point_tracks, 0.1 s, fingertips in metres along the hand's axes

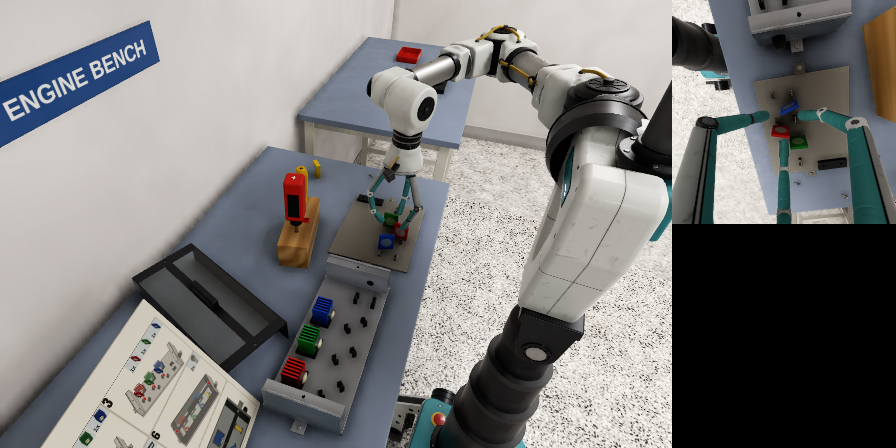R 140 -14 996, -2 76 65, -52 -56 64, 48, tips 0 -31 200, 26 15 199, -26 15 199. Base. Camera 741, 2 -75 -66
0: (400.1, 175.2, 0.917)
1: (402.9, 225.3, 0.974)
2: (385.4, 209.5, 1.017)
3 thumb: (0.000, -0.031, 0.200)
4 index: (0.026, 0.015, 0.199)
5 middle: (-0.026, 0.015, 0.199)
base: (0.000, 0.000, 0.000)

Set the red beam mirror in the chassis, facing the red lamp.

0: (407.8, 170.1, 0.941)
1: (409.1, 219.6, 0.997)
2: (394.3, 203.5, 1.043)
4 index: (0.026, 0.014, 0.199)
